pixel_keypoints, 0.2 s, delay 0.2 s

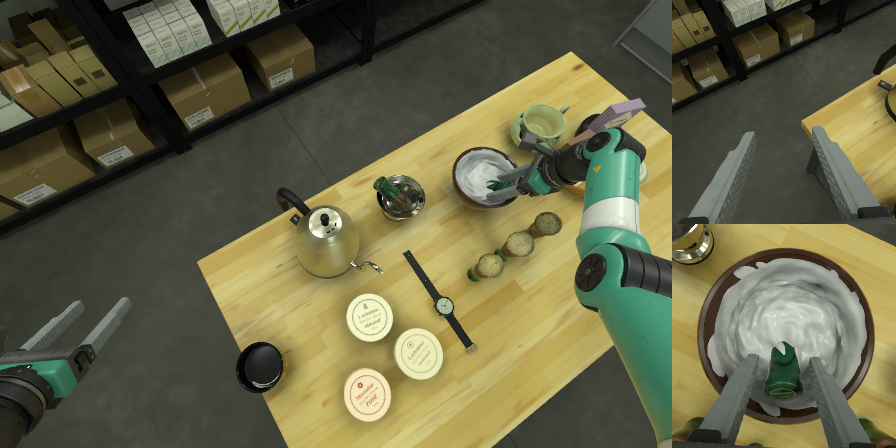R 364 -83 752, -30 12 94, 60 -74 29, 49. L -348 124 485, -6 -40 91, 100 -7 3, 58. Base. Head -26 69. Camera 736, 0 -36 -93

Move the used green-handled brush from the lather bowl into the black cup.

R704424500653454507661437494 L201724500 B500500500 E501500
